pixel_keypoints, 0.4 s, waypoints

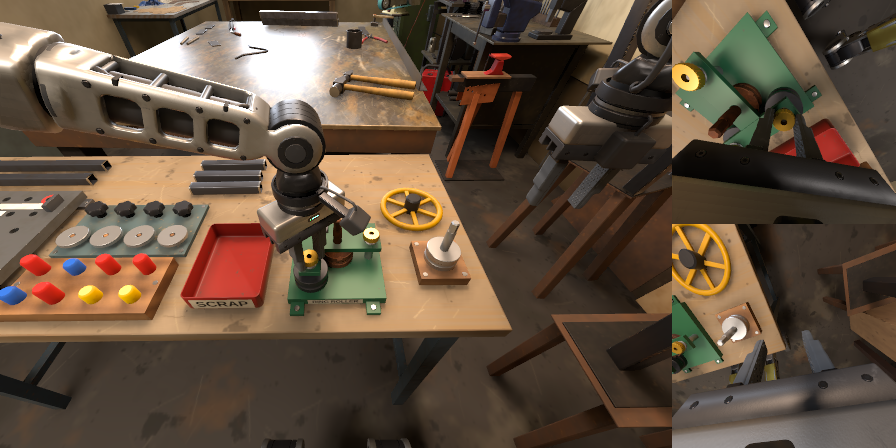R 323 -39 388, 0 70 72, 99 7 -7, 50. L -44 53 433, 0 70 72, -77 46 -44, 28. Base. Head 0 46. Camera 1232, 0 -70 -72

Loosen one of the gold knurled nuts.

R781337500694456500744461500 L466462502473560496472534504 B500500500 E500499
